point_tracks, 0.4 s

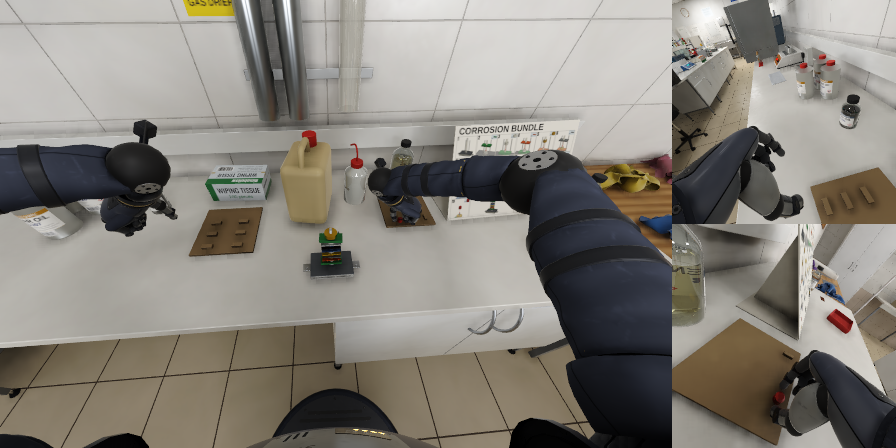R 219 -20 753, -1 55 84, 100 -6 5, 14, tips 15 26 124, 16 67 125, 6 44 75, -10 40 66, -21 39 60. L -412 -14 506, -8 35 93, 98 -15 14, 39, tips 15 -9 124, 15 -84 125, 7 -44 74, -10 -40 66, -21 -39 60. Base. Camera 561, 0 -68 -73
0: (410.6, 193.6, 0.653)
1: (395.2, 217.4, 0.752)
2: (405.1, 216.9, 0.754)
3: (0.015, 0.026, 0.124)
4: (0.016, 0.067, 0.125)
5: (0.006, 0.044, 0.075)
6: (-0.010, 0.040, 0.066)
7: (-0.021, 0.039, 0.060)
10: (106.0, 191.3, 0.394)
11: (166.7, 215.0, 0.510)
12: (137.9, 218.8, 0.502)
13: (0.015, -0.009, 0.124)
14: (0.015, -0.084, 0.125)
15: (0.007, -0.044, 0.074)
16: (-0.010, -0.040, 0.066)
17: (-0.021, -0.039, 0.060)
base: (0.000, 0.000, 0.000)

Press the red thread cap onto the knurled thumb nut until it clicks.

0: (410.3, 194.3, 0.655)
1: (395.9, 217.8, 0.754)
2: (404.0, 217.4, 0.756)
3: (0.016, 0.031, 0.124)
4: (0.016, 0.062, 0.125)
7: (-0.021, 0.039, 0.059)
10: (105.8, 191.4, 0.394)
11: (166.5, 215.1, 0.510)
12: (138.0, 218.8, 0.502)
13: (0.014, -0.010, 0.124)
14: (0.015, -0.084, 0.126)
